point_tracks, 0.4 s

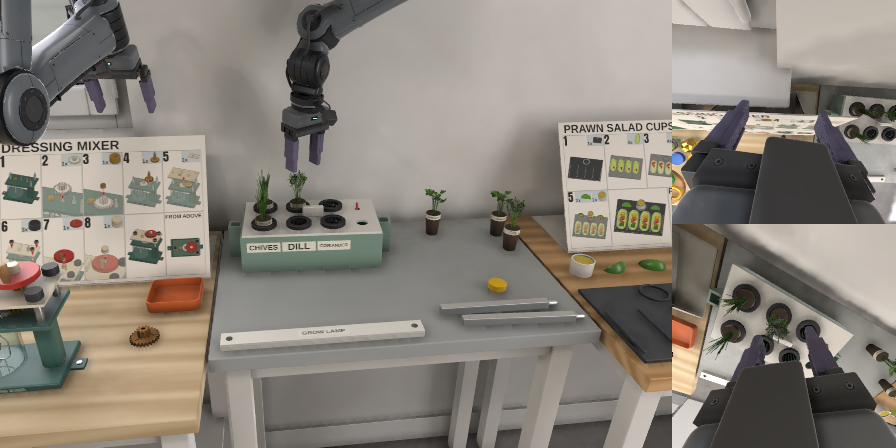R -72 -137 1199, -8 86 51, 71 -31 63, 58. L -432 -245 1121, -1 69 72, 100 1 0, 94. Base. Camera 617, 1 -89 -45
0: (305.4, 108.1, 1.138)
1: (288.7, 164.9, 1.175)
2: (315.3, 156.6, 1.224)
10: (107.7, 49.8, 1.034)
11: (152.6, 103.8, 1.121)
12: (97.0, 103.3, 1.120)
base: (0.000, 0.000, 0.000)

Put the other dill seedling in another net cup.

0: (348.1, 105.4, 1.134)
1: (330.9, 162.9, 1.170)
2: (356.0, 154.6, 1.219)
10: (107.9, 49.7, 1.034)
11: (152.8, 103.6, 1.121)
12: (97.1, 103.1, 1.120)
